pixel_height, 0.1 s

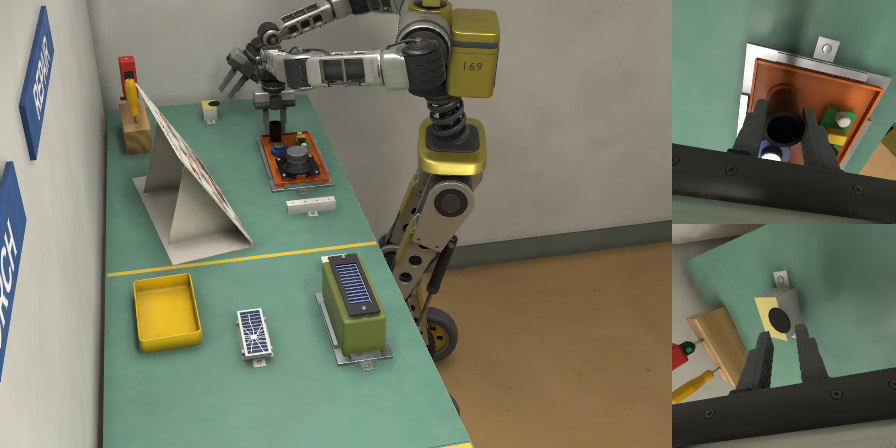R -315 1010 2282, -62 77 -15, 75 64 17, 24. L -161 1036 2080, 0 100 0, 98 0 21, 33. Base. Camera 1090, 0 54 84, 100 -1 0

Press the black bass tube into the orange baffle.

R226089080500500500500 L274128055500500499490 B500500500
